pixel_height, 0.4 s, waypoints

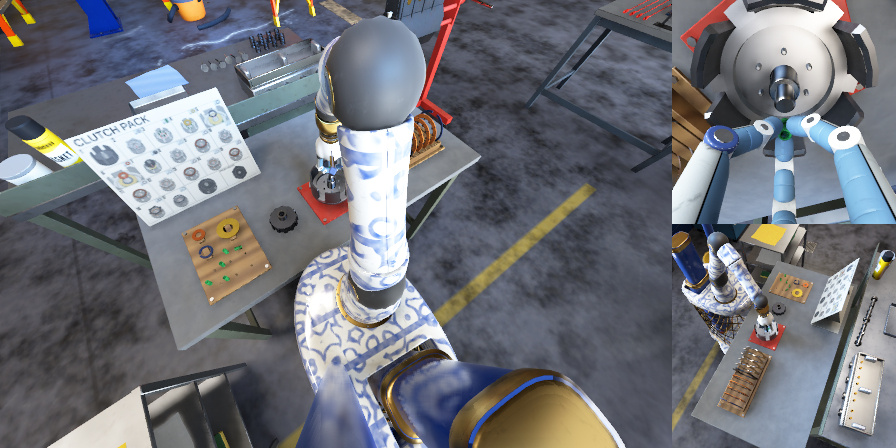R -18 573 518, -2 99 14, -90 -8 43, 6, tips 0 -10 147, 10 6 147, -10 6 146. Base. Camera 689, 0 88 47, 100 0 0

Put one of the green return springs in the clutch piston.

R330173085500500500494t500509496i490493494m511495493 B500500500
